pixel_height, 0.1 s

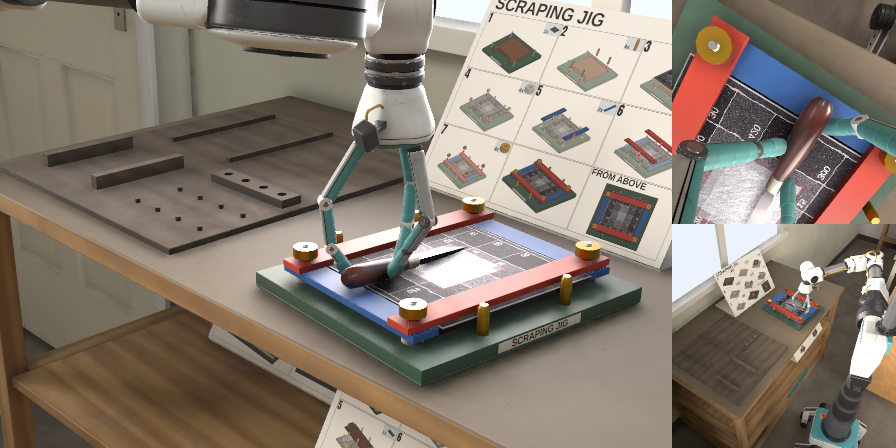R 59 454 1051, 0 100 0, -62 0 79, 45, tips 0 -3 196, 36 24 199, -33 23 199. Base. Camera 508, 0 36 93, 100 0 0

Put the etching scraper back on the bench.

R390262060500500500499t500523489i495479497m501480498 B500500500
